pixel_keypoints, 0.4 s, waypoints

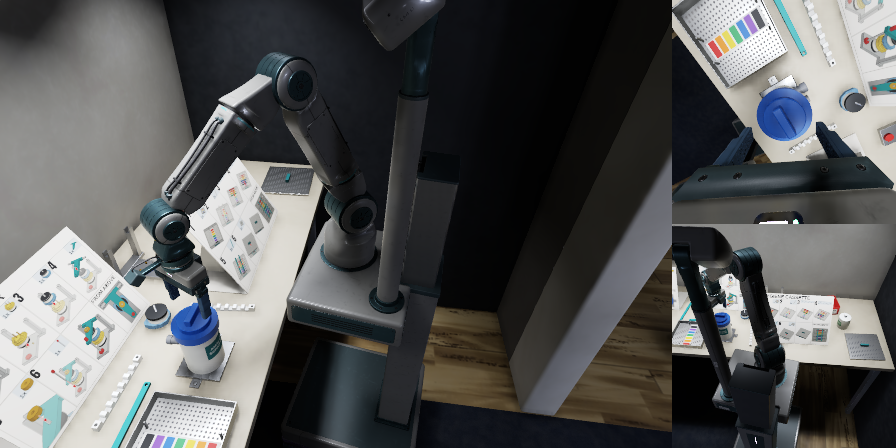R -321 173 868, -2 80 60, -85 -33 41, 90. Base. Camera 879, 1 -79 -61

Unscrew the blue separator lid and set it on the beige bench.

R345581534374655528340620533 B500500500
